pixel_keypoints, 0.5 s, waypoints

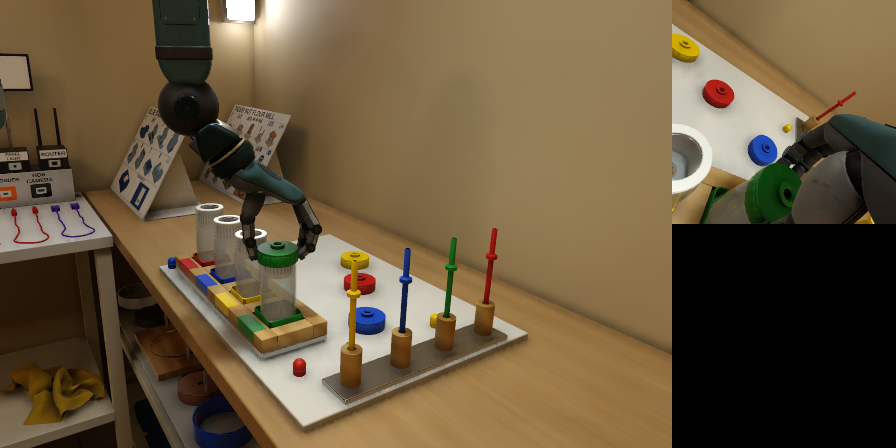R -86 38 766, -2 96 27, 97 -5 23, 52, tips 14 13 124, 21 79 125, 4 80 124. Base. Camera 418, 2 -95 -30

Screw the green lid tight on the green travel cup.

R439417507413541498468535506t500494500i500506500m500506500 B500500500
